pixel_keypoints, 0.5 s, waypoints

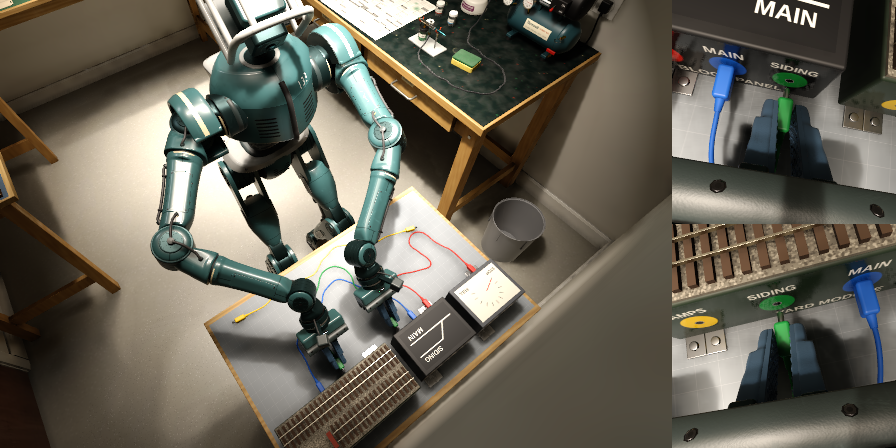R 5 336 977, 39 84 37, -82 50 -28, 12. L 144 245 1025, 41 83 36, -80 52 -29, 12. Base. Camera 1057, -3 -52 -86

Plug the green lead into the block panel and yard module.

R487660488510710487504718490 L543597490558654492563647488 B500500500
